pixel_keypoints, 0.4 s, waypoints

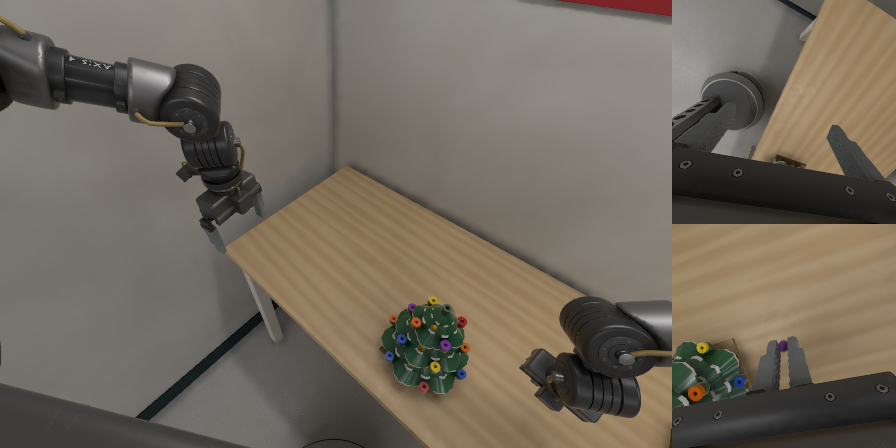R 414 320 586, 26 46 85, 65 56 -51, 11. L -206 10 636, 0 67 74, 52 -63 58, 110. Base. Camera 814, 0 -67 -74

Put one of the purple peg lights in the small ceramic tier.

R676696464644691475657697492 L390442501425478501383535501 B500500500
